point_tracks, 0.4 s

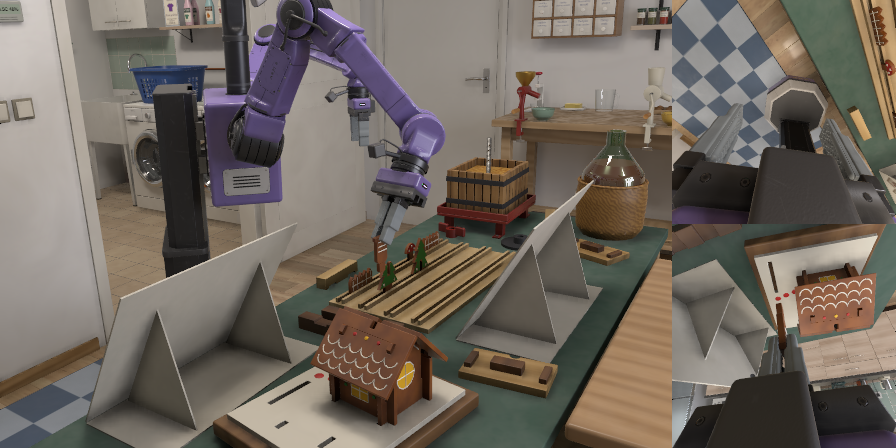R 85 22 1160, -36 92 -14, 73 19 -66, 8. L 71 -252 1889, 4 96 29, 19 27 -94, 94. Camera 625, -4 -96 -29
0: (404.5, 175.1, 1.177)
1: (375.8, 233.4, 1.169)
2: (387.7, 236.4, 1.151)
10: (357.5, 97.5, 1.855)
11: (363.2, 141.3, 1.835)
12: (354.6, 135.6, 1.943)

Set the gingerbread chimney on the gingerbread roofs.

0: (405.3, 176.9, 1.062)
1: (373.2, 241.4, 1.053)
2: (386.5, 244.8, 1.034)
10: (357.5, 97.6, 1.854)
11: (363.1, 141.4, 1.834)
12: (354.5, 135.7, 1.942)
